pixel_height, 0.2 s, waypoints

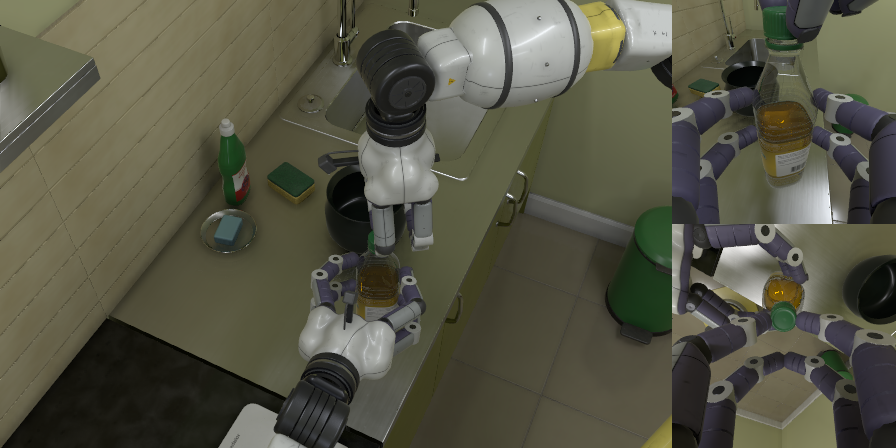R 84 987 796, 5 100 1, -10 -1 100, 29, tips 29 -27 234, 29 27 234, -29 10 228, -29 -10 228. L 53 1117 785, 31 30 90, 95 -1 -32, 72, tips 29 46 234, 29 -51 234, -29 -48 234, -29 49 234. Camera 1302, -1 77 64, 100 2 0

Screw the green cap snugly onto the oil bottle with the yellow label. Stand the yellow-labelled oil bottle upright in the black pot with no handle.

R396237316499548501485t500531487i500455479m500476487r500524487 L376282188501500500485t500483496i500527493m500527493r500473494
